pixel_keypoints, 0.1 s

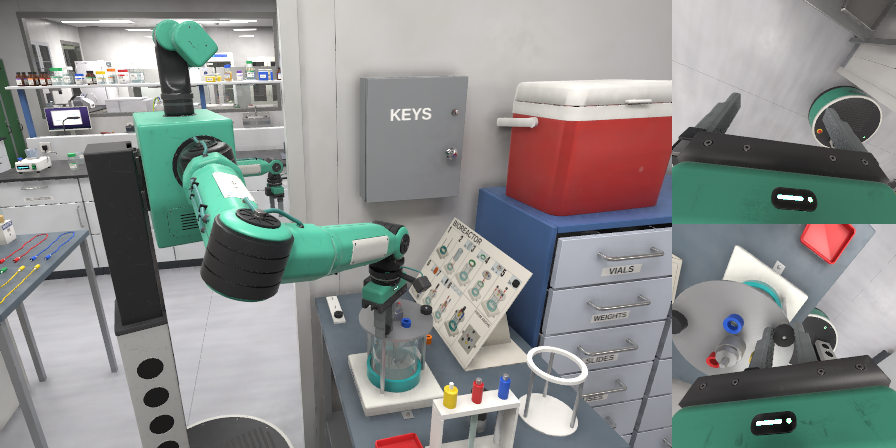R 105 227 908, 2 94 35, -58 29 -76, 26. L -272 -62 1924, 2 94 35, 44 30 -84, 110. Base. Camera 736, -2 -94 -35

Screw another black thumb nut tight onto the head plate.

R547581501553651490540657512 L439441500 B500500500
